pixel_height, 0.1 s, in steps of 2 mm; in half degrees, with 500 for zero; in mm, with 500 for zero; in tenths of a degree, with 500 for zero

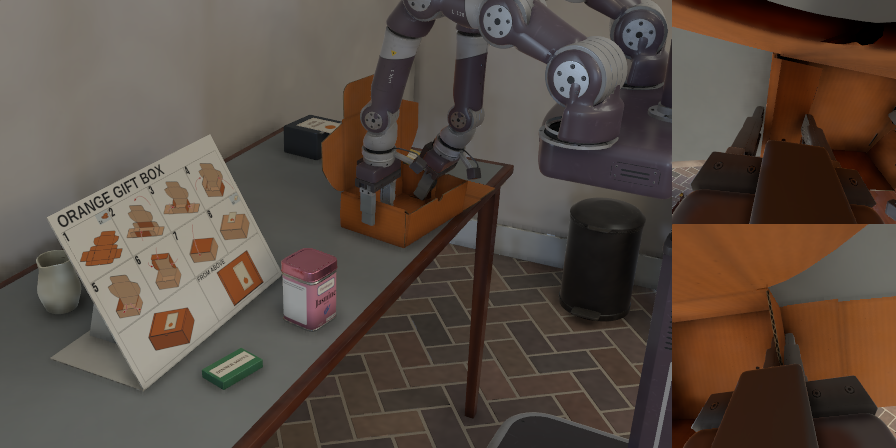R 204 779 1829, -35 90 24, 58 1 82, 6. L 90 749 1647, 1 100 9, 62 -7 78, 55. Base. Camera 1579, 0 43 90, 100 0 0

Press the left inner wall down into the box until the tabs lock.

R422194395500499500494 L373221405497499508499 B500500500
